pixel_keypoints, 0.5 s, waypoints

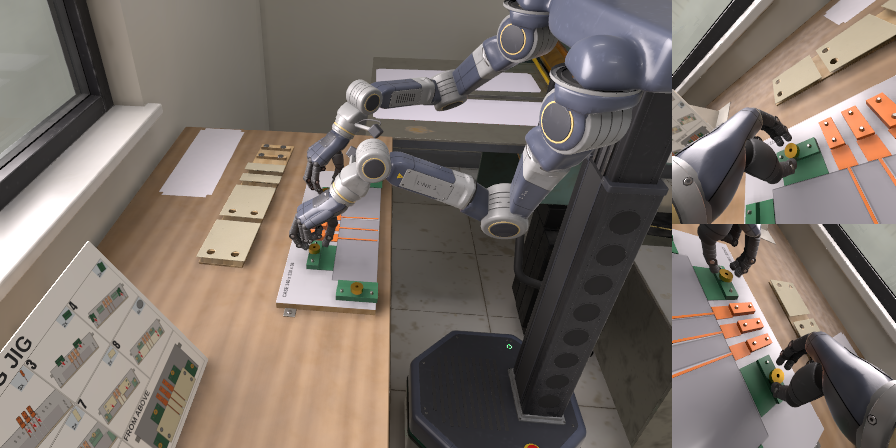R -25 -96 1296, 0 80 60, -88 29 -38, 27, tips 15 26 124, 24 68 126, 6 68 125, -10 41 63, -22 40 56. L -45 38 1115, -1 80 60, 100 -3 5, 27, tips 15 -25 124, 24 -68 125, 6 -68 125, -10 -40 62, -21 -39 56. Base. Camera 1578, 1 -80 -60

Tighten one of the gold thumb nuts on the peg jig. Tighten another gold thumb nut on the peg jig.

R489378501490435506487447497t500500500i500500500m500499501r500500502l500500503 L477455502482516514474532489t499500500i500500500m500500501r500500503l501500502 B500500500
